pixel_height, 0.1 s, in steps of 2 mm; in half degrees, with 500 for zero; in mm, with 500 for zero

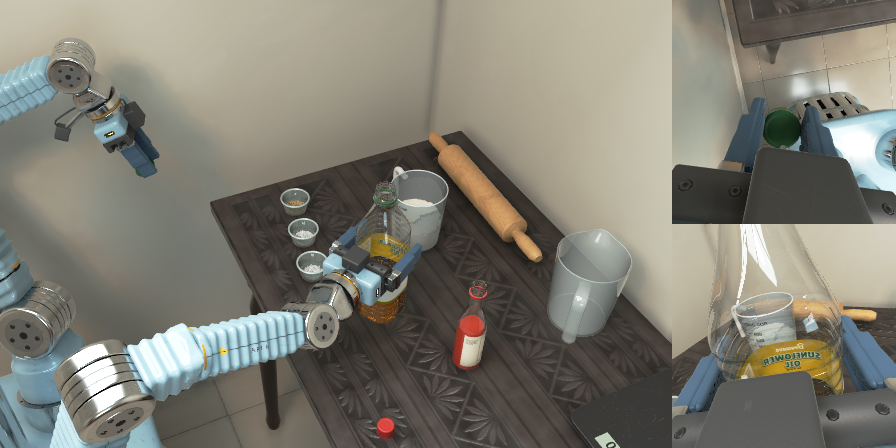R 86 886 928, 58 0 82, 82 0 -58, 94. L -342 865 1115, 41 91 3, 8 0 -100, 35. Camera 1792, 0 67 74, 100 0 0

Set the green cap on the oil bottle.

R388240453500500500500 L147161464500500500465
